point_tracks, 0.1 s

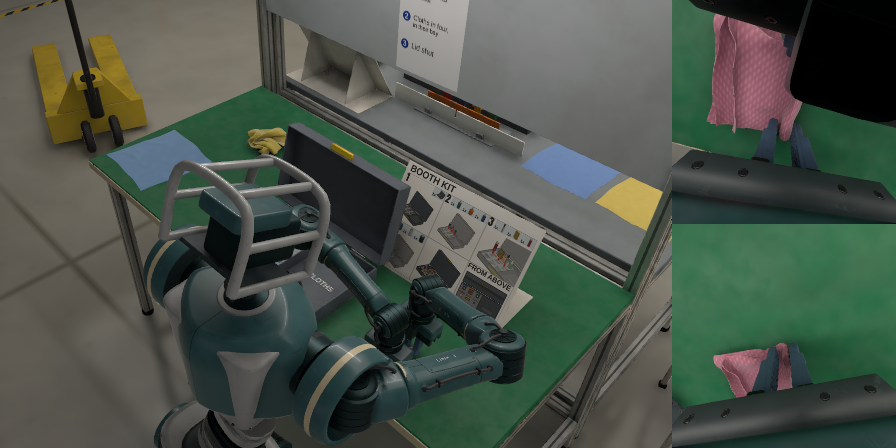R 186 306 1616, -10 75 65, 72 51 -48, 16. L 119 350 1562, 0 69 73, 73 50 -47, 19. Base. Camera 2094, 1 -76 -65
0: (419.2, 314.6, 1.538)
1: (404.8, 342.5, 1.625)
2: (416.0, 351.2, 1.608)
10: (387.9, 342.0, 1.475)
11: (391.3, 374.7, 1.553)
12: (378.8, 364.9, 1.571)
base: (0.000, 0.000, 0.000)

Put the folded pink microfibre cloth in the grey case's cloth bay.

0: (418.3, 313.6, 1.541)
1: (404.8, 342.3, 1.626)
2: (414.2, 349.5, 1.611)
10: (387.1, 341.7, 1.477)
11: (389.6, 373.7, 1.556)
12: (378.7, 365.1, 1.572)
